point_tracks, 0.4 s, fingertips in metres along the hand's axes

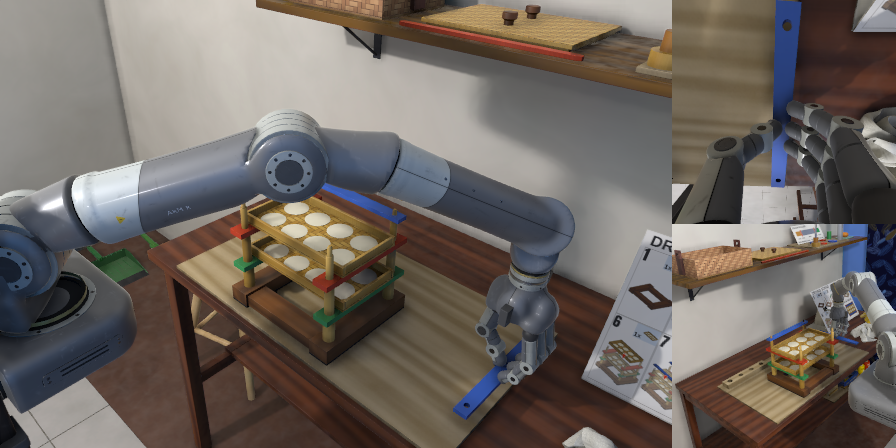R 304 240 975, -1 85 52, 72 37 -59, 3, tips 0 -15 176, 30 12 178, 0 12 178, -30 11 179. Camera 786, 2 -85 -52
0: (519.7, 306.1, 0.912)
1: (501.1, 355.4, 0.982)
2: (512.8, 362.1, 0.968)
3 thumb: (0.000, -0.015, 0.176)
4 index: (0.030, 0.012, 0.178)
5 middle: (0.000, 0.012, 0.178)
6 ring: (-0.030, 0.011, 0.179)

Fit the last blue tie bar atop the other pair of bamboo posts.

0: (506.9, 271.7, 0.882)
1: (489.8, 325.2, 0.951)
2: (499.6, 331.3, 0.938)
3 thumb: (0.000, 0.002, 0.168)
4 index: (0.030, 0.004, 0.174)
5 middle: (0.000, 0.004, 0.174)
6 ring: (-0.030, 0.002, 0.175)
